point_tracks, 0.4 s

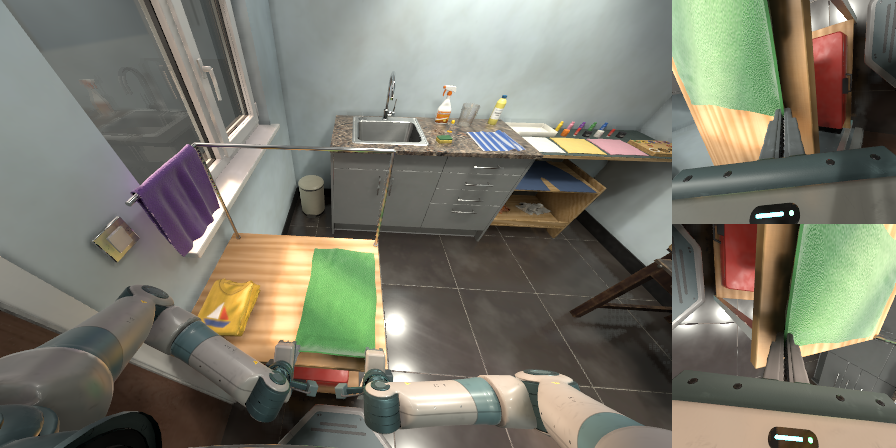R 105 420 712, 4 19 98, 7 -98 18, 3. L -130 408 725, 5 19 98, -6 98 -18, 3. Base. Head 4 45. Camera 1629, 0 -71 -71
0: (372.4, 372.9, 0.595)
1: (367.7, 359.2, 0.710)
2: (368.0, 351.2, 0.714)
10: (284.9, 365.0, 0.608)
11: (294.4, 352.7, 0.723)
12: (295.1, 345.1, 0.727)
base: (0.000, 0.000, 0.000)
head: (0.071, 0.786)

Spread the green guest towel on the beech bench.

0: (372.2, 373.0, 0.596)
1: (367.6, 358.9, 0.712)
2: (367.8, 352.1, 0.716)
10: (285.0, 365.6, 0.609)
11: (294.5, 352.9, 0.725)
12: (295.1, 346.2, 0.728)
head: (0.071, 0.787)
